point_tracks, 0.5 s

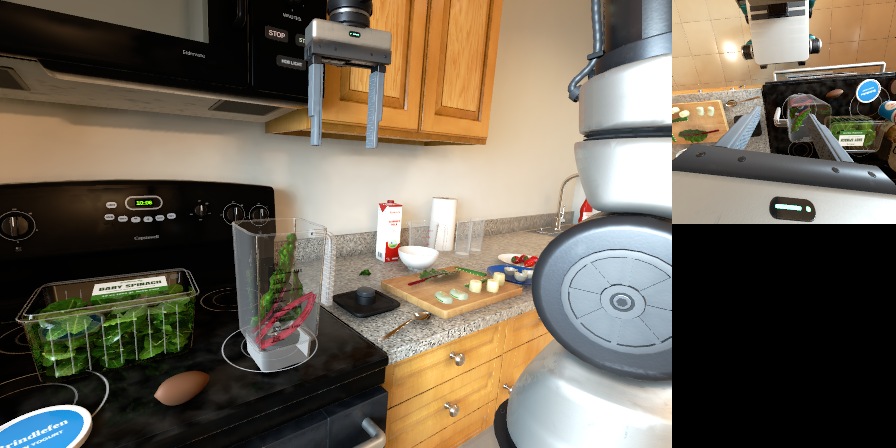R 14 -138 562, -3 98 18, -94 3 -34, 86. Camera 372, 4 -98 -18
0: (346.8, 60.2, 0.540)
1: (373.0, 140.4, 0.580)
2: (312.6, 136.9, 0.544)

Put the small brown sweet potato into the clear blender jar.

0: (286.2, 108.4, 0.486)
1: (315.0, 194.7, 0.508)
2: (253.9, 191.8, 0.507)
